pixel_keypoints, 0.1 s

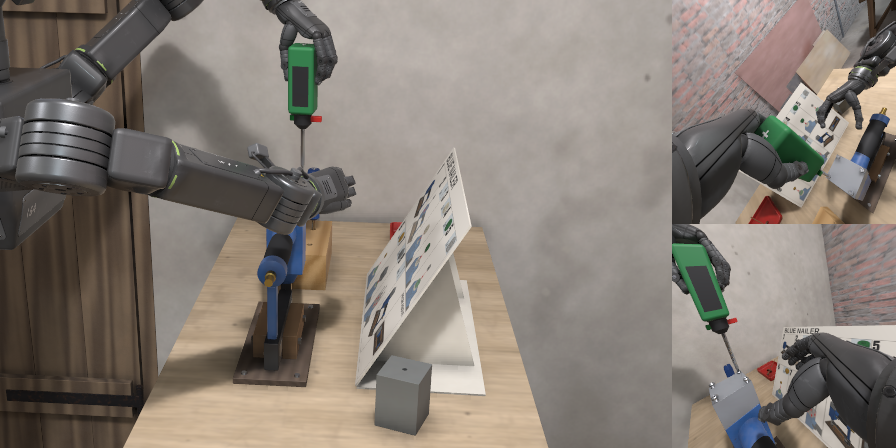R -35 -50 1304, -26 15 95, 89 -35 29, 68, tips 13 -1 104, 18 80 105, 4 80 105, -10 80 102, -24 81 89. L -51 -237 1368, -6 95 29, -88 -19 43, 34, tips 22 -17 104, 15 -65 105, 2 -62 104, -11 -59 103, -23 -61 92. Base. Camera 1463, 2 -94 -34

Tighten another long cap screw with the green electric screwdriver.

R496426500449465499503434500t500500500i500501500m500499499r500500500l500500500 L470158499456272495479276503t487462483i502525493m502510498r500500500l500500500 B500500500
